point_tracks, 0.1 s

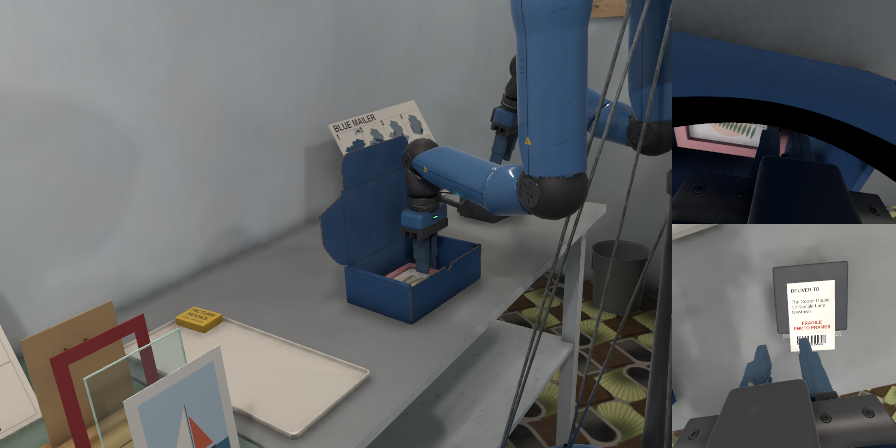R 404 -165 1471, -12 86 50, 68 -29 67, 34. L 183 84 1222, 8 94 33, 68 -29 68, 13. Base. Camera 535, -8 -94 -33
0: (513.3, 109.3, 1.410)
1: (494.3, 158.3, 1.453)
2: (505.3, 153.5, 1.489)
10: (423.1, 208.2, 1.182)
11: (429.4, 261.4, 1.233)
12: (420.1, 266.9, 1.211)
base: (0.000, 0.000, 0.000)

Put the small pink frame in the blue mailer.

0: (513.3, 109.3, 1.410)
1: (494.4, 158.3, 1.452)
2: (505.3, 153.5, 1.488)
10: (423.0, 208.4, 1.182)
11: (434.8, 258.4, 1.246)
12: (414.2, 270.5, 1.196)
